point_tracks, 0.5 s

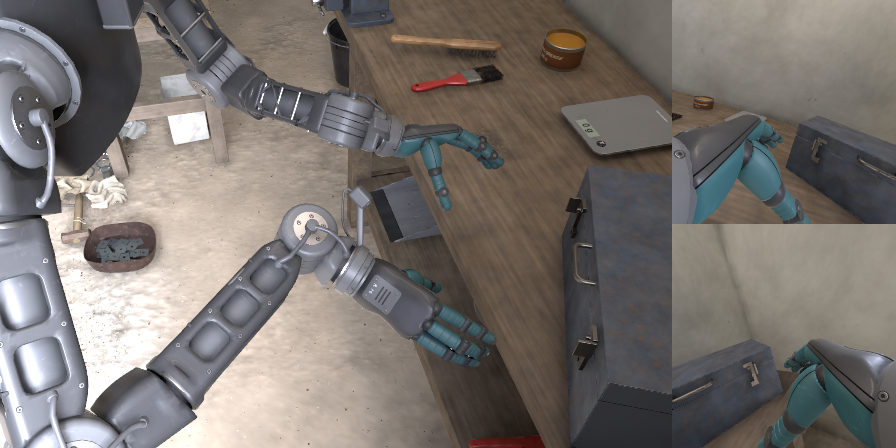R 158 116 804, 76 29 58, 40 49 -77, 96, tips 15 -13 123, 21 104 125, 4 106 125, -13 107 122. L 214 -67 989, 61 79 7, -74 60 -30, 96, tips 15 12 123, 21 -106 124, 4 -106 125, -13 -107 122. Base. Camera 812, 0 -70 -71
0: (392.0, 291.2, 0.734)
1: (433.9, 286.9, 0.849)
2: (483.9, 341.1, 0.759)
3: (0.015, -0.013, 0.123)
4: (0.021, 0.104, 0.125)
5: (0.004, 0.106, 0.125)
6: (-0.013, 0.107, 0.122)
10: (424.8, 120.0, 0.980)
11: (444.8, 202.1, 0.971)
12: (494.3, 159.9, 1.006)
13: (0.015, 0.012, 0.123)
14: (0.021, -0.106, 0.124)
15: (0.004, -0.106, 0.125)
16: (-0.013, -0.107, 0.122)
base: (0.000, 0.000, 0.000)

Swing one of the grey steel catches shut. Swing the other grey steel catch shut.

done
